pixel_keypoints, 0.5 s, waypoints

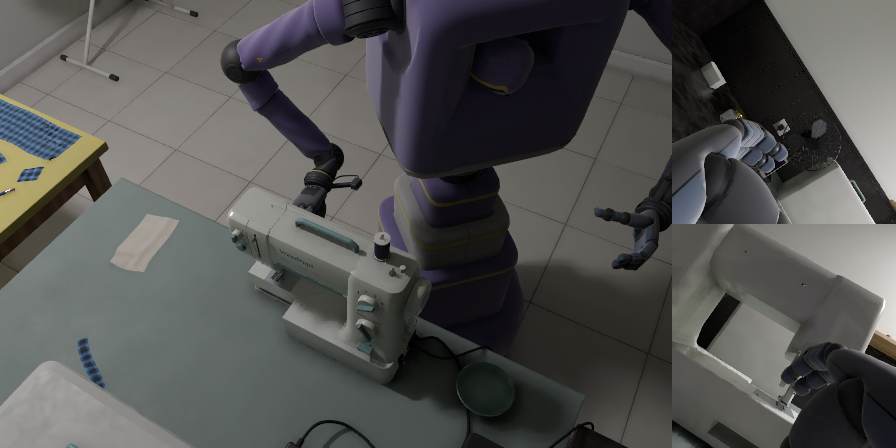R -58 29 1355, -11 99 10, -39 5 -92, 83, tips 17 -11 104, 26 93 106, 7 93 106. L 485 22 1096, -98 1 -18, -11 -82 56, 83, tips 17 11 104, 26 -92 107, 7 -92 107. Camera 1897, -4 -63 -78

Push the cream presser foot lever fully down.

R474448497478526498458532498t500500500i500498500m500499500 L832516500
